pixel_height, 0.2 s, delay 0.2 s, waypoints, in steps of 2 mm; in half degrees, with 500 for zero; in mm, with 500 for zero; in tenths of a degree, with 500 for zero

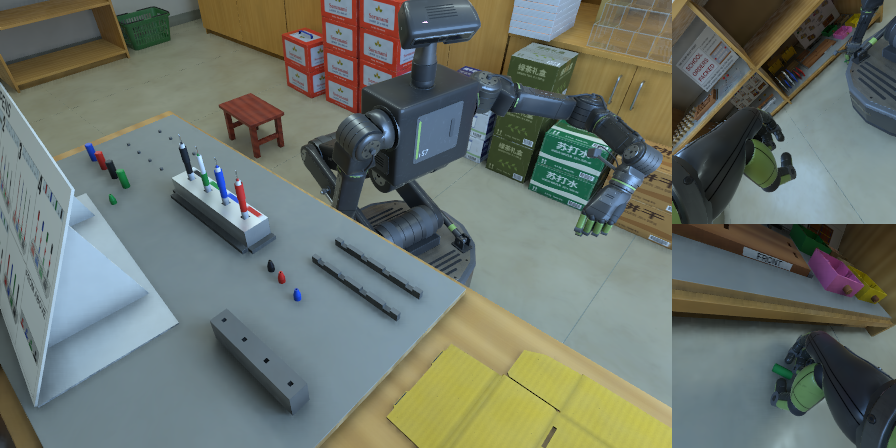R -143 1364 855, 3 99 -17, -98 0 -18, 14, tips 18 27 106, 17 67 107, 6 43 74, -10 40 65, -21 39 59. L 631 811 866, -1 100 0, 79 0 61, 9, tips 17 -30 106, 18 -64 108, 6 -43 74, -10 -40 66, -22 -39 60. Base. Camera 1361, -2 66 75, 100 3 0

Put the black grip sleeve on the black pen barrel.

R306356000500500500494t500504500i500495500m500500500r500500500l500500500 L584231275500500500501t500500500i500500500m500500500r500500500l501499499 B500500500
